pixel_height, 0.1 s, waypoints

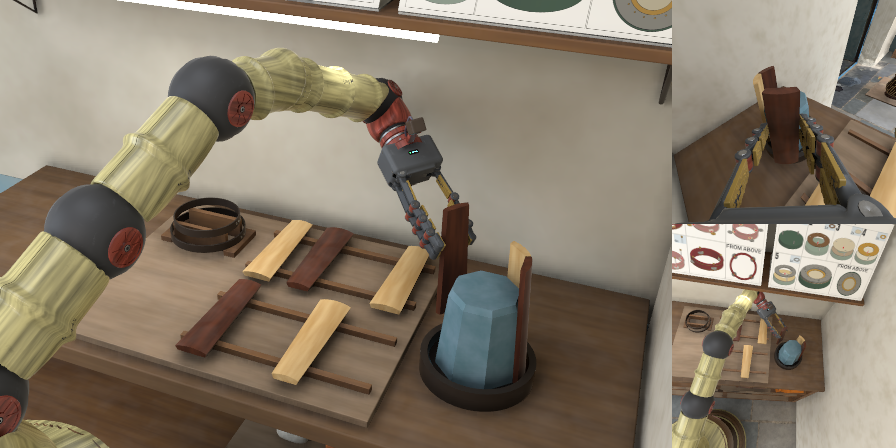R 186 651 1042, 39 50 -77, -91 7 -41, 48. Base. Camera 839, 0 52 86, 100 -1 0

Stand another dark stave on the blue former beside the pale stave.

R454243183496504507488 B501500500
